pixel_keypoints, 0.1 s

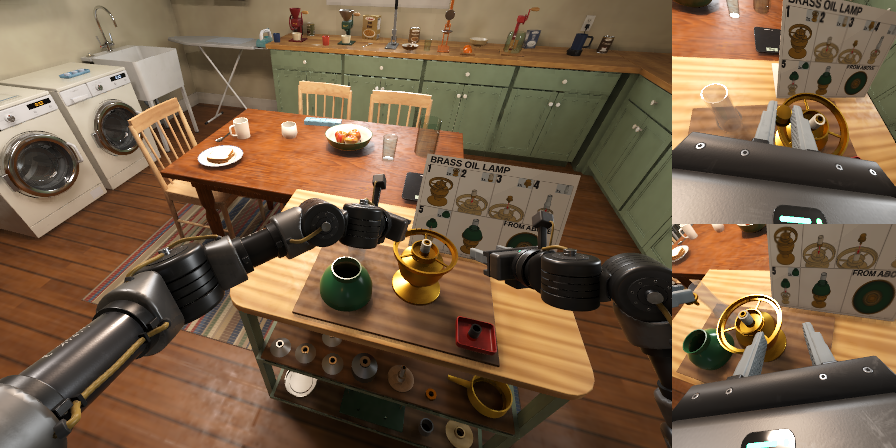R 330 61 666, -9 -11 99, 99 -8 8, 50. L 141 -10 740, 47 -6 88, 84 36 -42, 20. Camera 724, 0 -76 -65

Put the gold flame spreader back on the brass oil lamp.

R714576458654555466685550465 L563499494586500493574493491
